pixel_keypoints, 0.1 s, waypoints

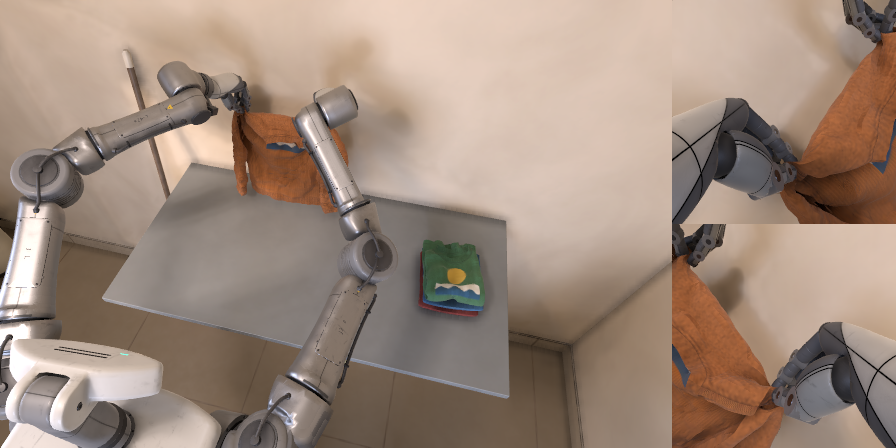R -27 -280 1133, 5 35 93, -25 -90 35, 0, tips 19 52 131, 23 63 136, 6 59 135, -11 54 131. L -270 -326 1164, 7 36 93, -63 74 -23, 0, tips 19 -51 132, 25 -64 137, 6 -59 136, -11 -54 132. Base. Camera 1104, 1 -62 -79

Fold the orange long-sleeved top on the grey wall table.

R487311513490355512488347512t502525486i499477490m500490495r500501500 L393289512404334511409328511t503473485i496526488m500509494 B500499500
